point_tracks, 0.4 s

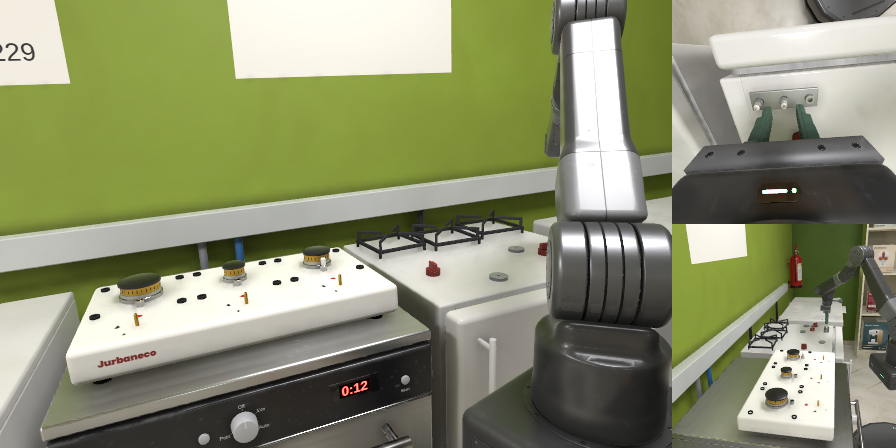R 594 32 1035, 6 97 23, -93 14 -33, 34. Base. Camera 1215, -7 -97 -23
0: (589.2, 186.1, 1.008)
1: (594.2, 234.6, 1.044)
2: (577.3, 238.0, 1.026)
base: (0.000, 0.000, 0.000)

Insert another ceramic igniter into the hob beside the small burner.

0: (588.2, 197.2, 1.014)
1: (593.1, 245.1, 1.050)
2: (576.3, 248.6, 1.032)
